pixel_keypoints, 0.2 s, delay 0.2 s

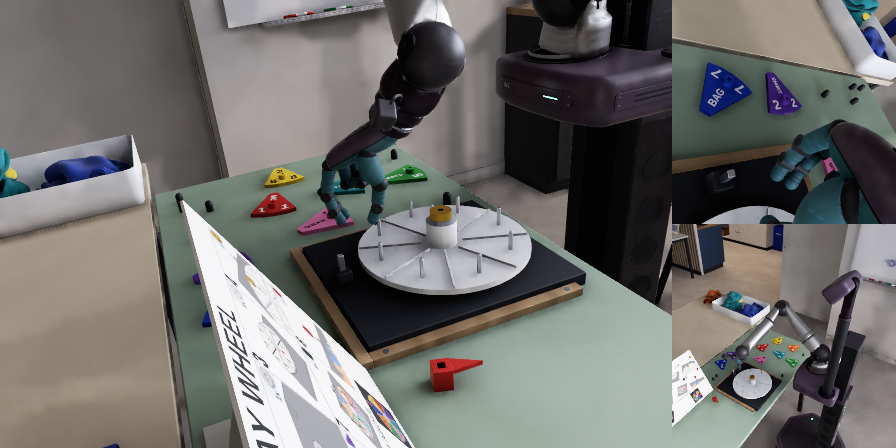R 30 -14 765, 14 88 45, -91 -7 41, 30, tips 15 25 124, 23 69 126, 6 70 125, -10 40 66, -21 39 59. Base. Camera 448, -12 -89 -45

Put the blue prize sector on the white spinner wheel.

R438400499473518509435523489t500499500i500501500m500500501r500500500l500500501 B500500500
